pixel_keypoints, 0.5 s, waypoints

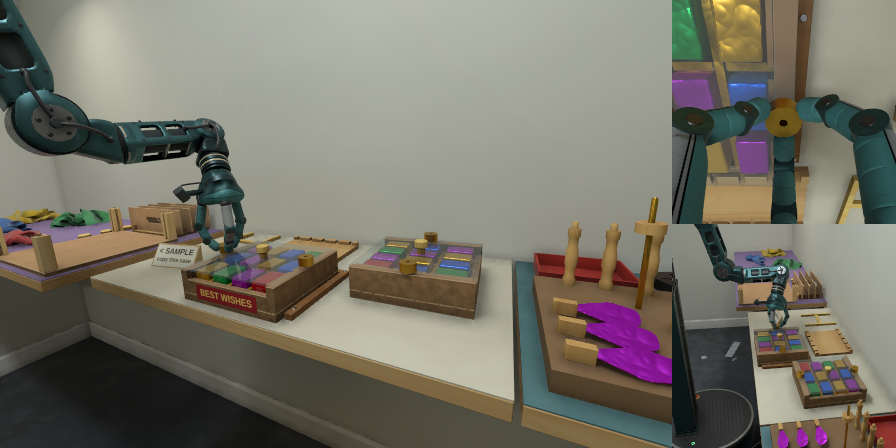R -242 43 685, 4 98 21, -54 -16 83, 24, tips 0 -21 152, 17 10 152, -18 10 152. Base. Camera 261, -4 -98 -21

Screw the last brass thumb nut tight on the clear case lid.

R383447500398529507382526493t500496500i504502500m496502499 B500500500
